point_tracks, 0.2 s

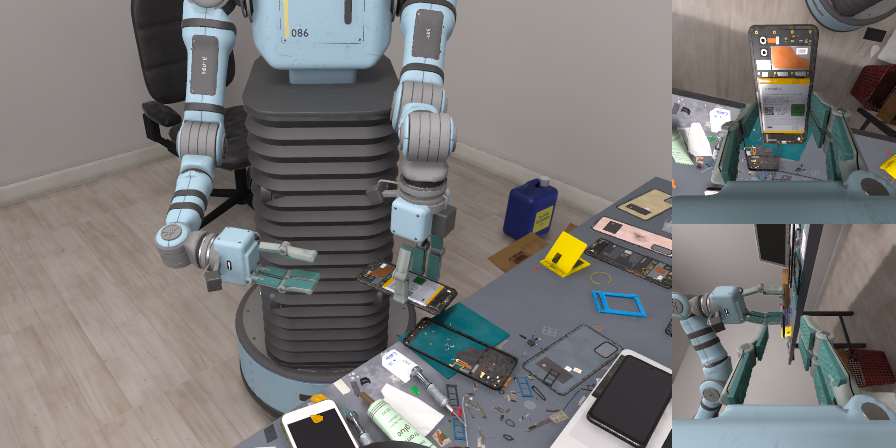R -49 72 882, 96 15 -24, 0 85 53, 40. L 118 84 834, 0 85 52, 59 -42 69, 64. Camera 568, 0 -85 -53
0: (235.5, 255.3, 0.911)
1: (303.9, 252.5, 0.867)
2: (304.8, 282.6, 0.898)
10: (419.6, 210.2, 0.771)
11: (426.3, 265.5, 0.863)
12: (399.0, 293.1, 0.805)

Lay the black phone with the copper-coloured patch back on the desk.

0: (232.5, 254.8, 0.913)
1: (300.5, 251.5, 0.868)
2: (301.7, 281.7, 0.900)
10: (441.6, 211.3, 0.773)
11: (451.2, 270.5, 0.855)
12: (414.6, 288.3, 0.818)
